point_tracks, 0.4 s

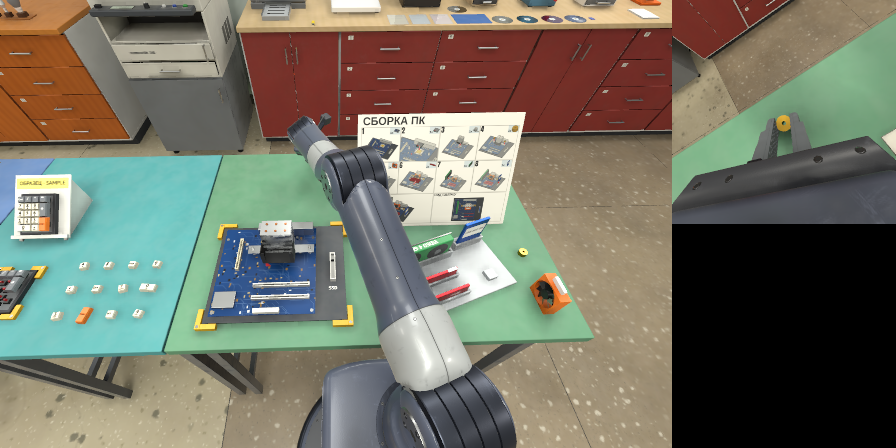R -51 -220 1001, 14 6 99, 96 22 -15, 19. Base. Head 0 52. Camera 688, 0 -61 -79
0: (311.7, 145.2, 0.883)
1: (314.0, 155.5, 1.005)
2: (325.4, 157.6, 0.998)
base: (0.000, 0.000, 0.000)
head: (-0.002, 0.907)

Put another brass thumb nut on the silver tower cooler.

0: (303.6, 141.8, 0.794)
1: (304.4, 155.8, 0.914)
2: (310.9, 157.4, 0.913)
